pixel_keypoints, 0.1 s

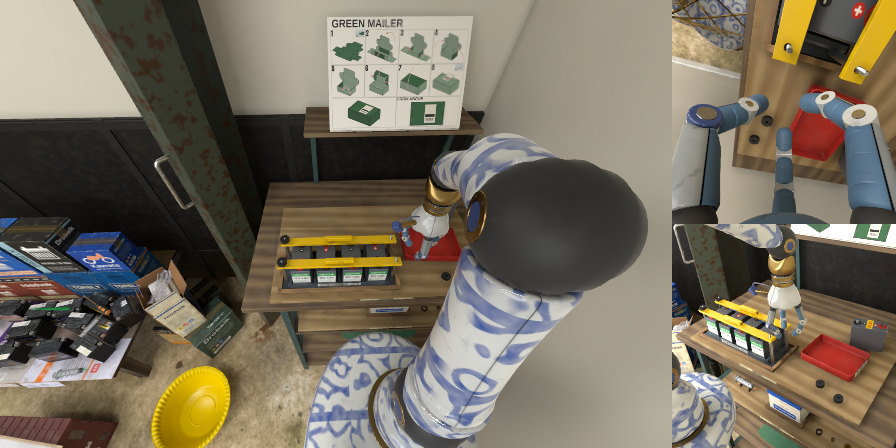R 225 64 660, -1 68 74, 21 -72 66, 36, tips 0 -26 147, 23 13 147, -23 13 147. Base. Camera 1549, 0 -67 -74

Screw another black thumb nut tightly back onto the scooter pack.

R616504528603557529598536520i500500499m500500500
